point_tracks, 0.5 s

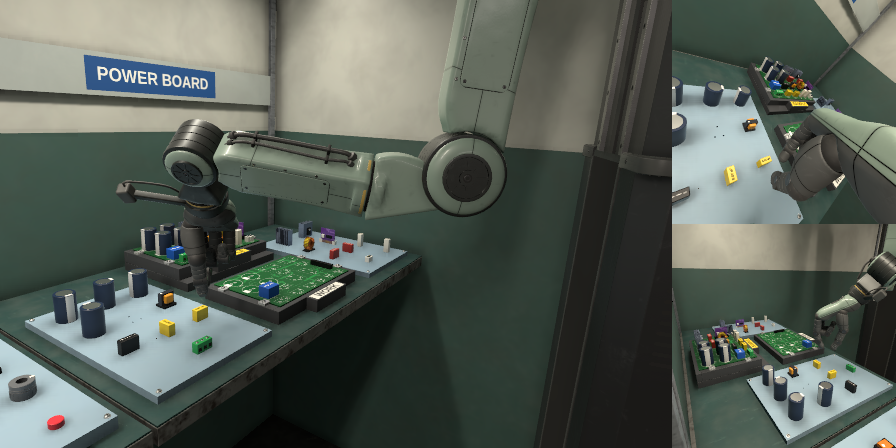R -225 98 755, -4 97 25, -10 -25 96, 8, tips 20 37 148, 21 74 150, 8 53 89, -13 49 79. Camera 370, 4 -97 -24
0: (201.3, 212.1, 0.725)
1: (202.0, 283.5, 0.742)
2: (205.0, 277.5, 0.768)
3: (0.020, 0.037, 0.148)
4: (0.021, 0.074, 0.150)
5: (0.008, 0.053, 0.089)
6: (-0.013, 0.049, 0.079)

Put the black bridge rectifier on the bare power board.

0: (152.7, 224.6, 0.671)
1: (157.9, 301.6, 0.687)
2: (155.6, 294.5, 0.712)
3: (0.020, 0.036, 0.149)
4: (0.021, 0.077, 0.151)
5: (0.007, 0.053, 0.090)
6: (-0.013, 0.049, 0.080)
